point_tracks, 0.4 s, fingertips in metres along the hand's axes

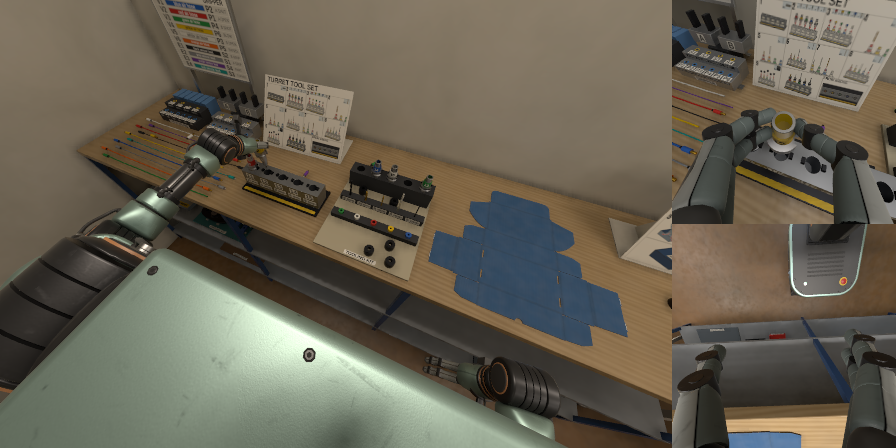R 308 394 567, 0 54 84, -91 -35 23, 126, tips 0 -75 146, 12 74 147, -12 74 147. L -279 -283 791, 10 -37 92, 99 10 -7, 18, tips 0 17 145, 12 -16 146, -12 -20 147. Base. Head 24 57. Camera 737, 0 -55 -84
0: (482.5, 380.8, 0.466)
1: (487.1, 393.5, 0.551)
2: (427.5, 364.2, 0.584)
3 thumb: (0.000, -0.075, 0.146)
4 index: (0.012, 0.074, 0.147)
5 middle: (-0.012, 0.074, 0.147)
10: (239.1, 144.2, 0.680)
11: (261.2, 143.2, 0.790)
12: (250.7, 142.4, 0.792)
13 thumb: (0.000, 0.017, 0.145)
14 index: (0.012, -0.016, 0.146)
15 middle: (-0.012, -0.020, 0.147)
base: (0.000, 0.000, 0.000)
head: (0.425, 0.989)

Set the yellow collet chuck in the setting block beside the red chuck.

0: (482.7, 381.1, 0.466)
1: (487.2, 393.7, 0.551)
2: (427.6, 364.4, 0.584)
10: (242.4, 147.2, 0.695)
11: (261.5, 147.5, 0.807)
12: (255.0, 147.0, 0.809)
13 thumb: (0.000, 0.001, 0.138)
14 index: (0.012, -0.005, 0.142)
15 middle: (-0.012, -0.006, 0.142)
head: (0.423, 0.989)
